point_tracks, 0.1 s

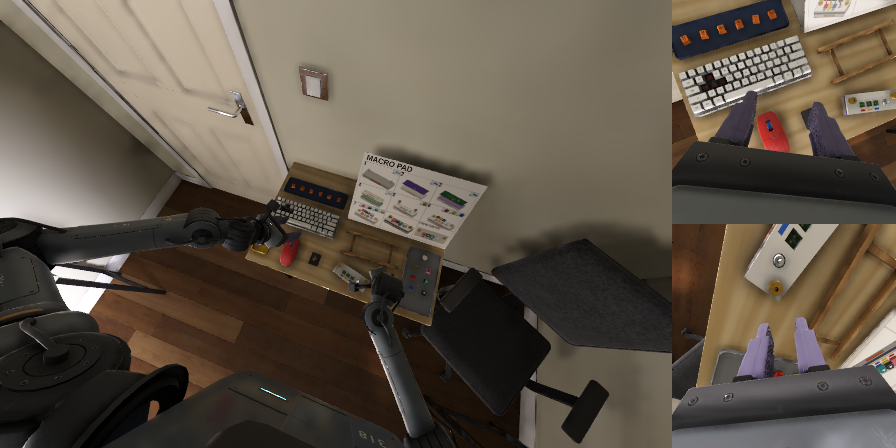R 147 200 802, 6 15 99, -28 -95 16, 28. L -152 13 748, 45 -6 89, 65 71 -28, 60. Base. Camera 902, 0 -36 -93
0: (381.1, 282.8, 0.684)
1: (378.2, 285.4, 0.798)
2: (374.1, 272.3, 0.806)
10: (263.0, 230.2, 0.641)
11: (296.6, 235.7, 0.737)
12: (282.4, 218.5, 0.759)
base: (0.000, 0.000, 0.000)

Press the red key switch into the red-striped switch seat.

0: (386.0, 286.9, 0.682)
1: (385.5, 283.8, 0.799)
2: (376.5, 273.6, 0.803)
10: (263.0, 230.3, 0.641)
11: (296.6, 235.8, 0.737)
12: (282.4, 218.6, 0.759)
